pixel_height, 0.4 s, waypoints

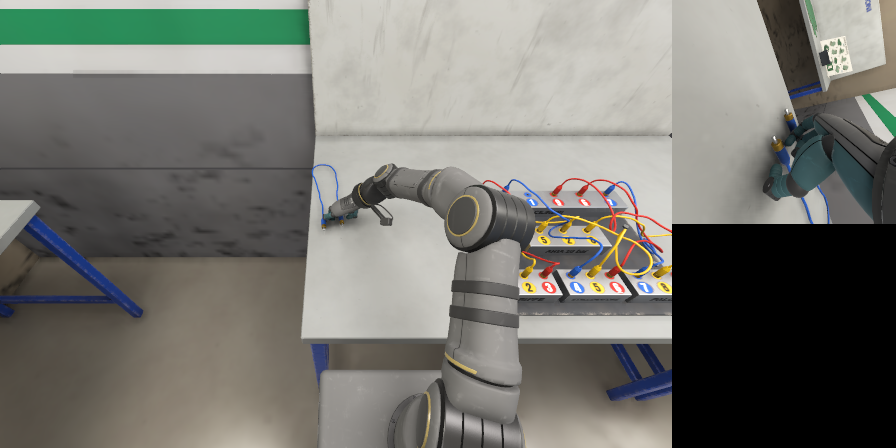R 13 652 566, -4 93 37, -99 0 -13, 18, tips 14 18 91, 14 61 91, 6 37 62. Base. Head 0 50. Camera 652, 0 77 64, 100 0 0

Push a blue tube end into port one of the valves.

R340218000500500500492t501505500i501495501m500500500 B500500500
